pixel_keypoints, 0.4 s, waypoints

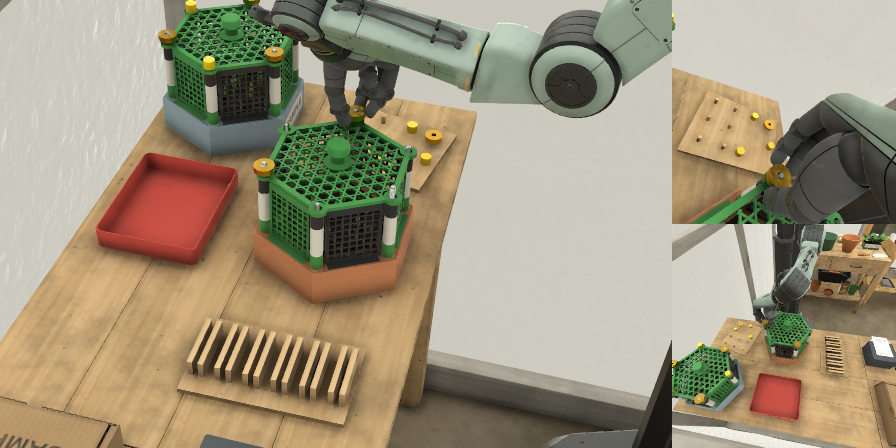R 29 -169 1469, -1 74 67, 69 -48 54, 24, tips 20 34 149, 31 78 151, 8 76 149, -13 51 68. Camera 1038, 3 -75 -67

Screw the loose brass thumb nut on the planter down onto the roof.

R523223499517344494521311505t500495500i500506499m500508500r500497508
